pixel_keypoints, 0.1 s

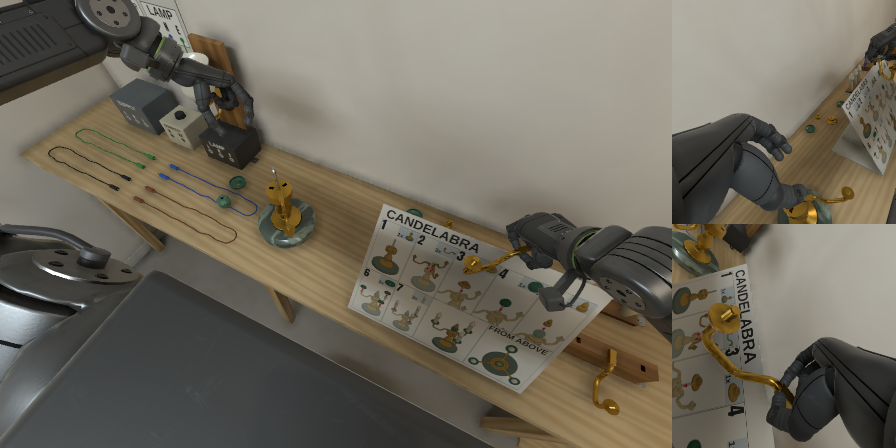R 310 46 488, 21 43 88, -29 -83 47, 2, tips 15 27 91, 15 47 93, 6 36 54, -9 33 89, -18 34 44. L -182 -178 514, 24 78 57, -82 48 -30, 36, tips 13 -15 104, 20 -64 105, 5 -64 105, -8 -34 55, -18 -33 50. Base. Head 26 57. Camera 1539, 0 -54 -84

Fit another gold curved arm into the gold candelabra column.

R712492498684545500678532496t501513493i501490494m500500501r500502502 L364236498381360497413340500t499501500i500499500m500500500r500500500l499500499 B495515493
